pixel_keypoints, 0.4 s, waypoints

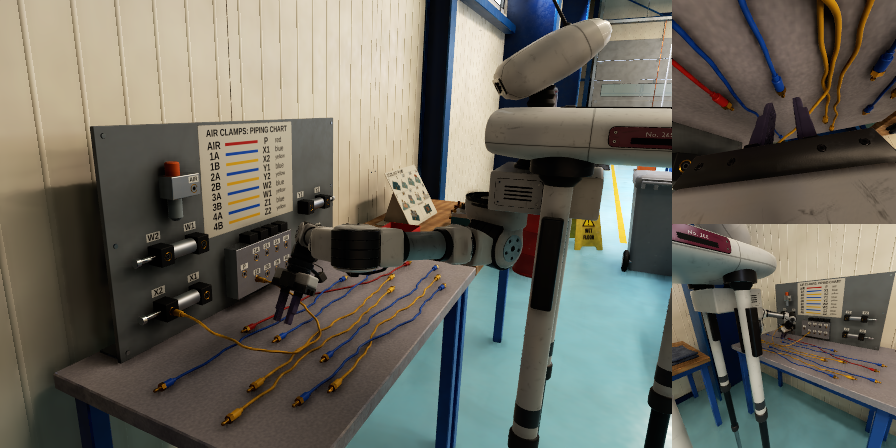R -134 239 1195, -29 93 -21, 83 14 -54, 26. Base. Camera 1443, 1 -97 -24

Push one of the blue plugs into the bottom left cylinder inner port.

R459592511439656510453663511 B500500500
